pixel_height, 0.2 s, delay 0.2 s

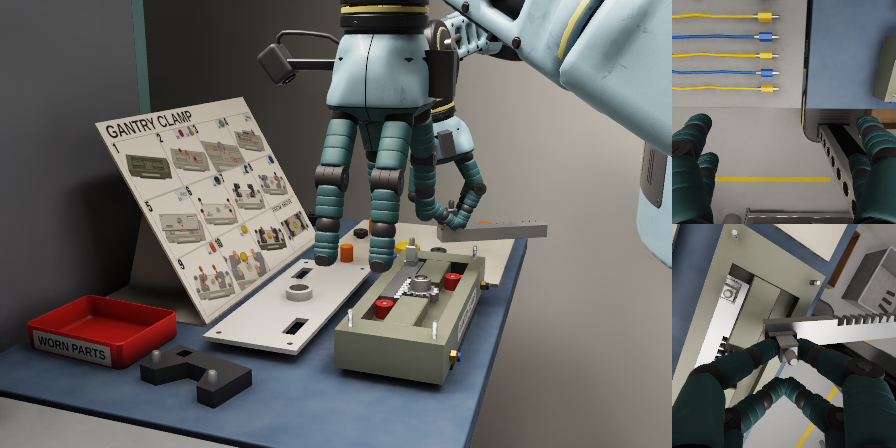R 156 233 891, 24 97 3, 96 -24 13, 9, tips 19 -11 130, 19 14 131, -19 4 130, -19 -5 130. L 33 132 485, 0 100 0, 33 0 94, 112, tips 19 66 131, 19 -66 131, -19 -66 131, -19 66 131. Base. Camera 370, 0 26 96, 100 0 0

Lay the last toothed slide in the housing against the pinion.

R450226146500430500491t500528483i500458468m500461465r500538466 L381223238500500500500 B500500500
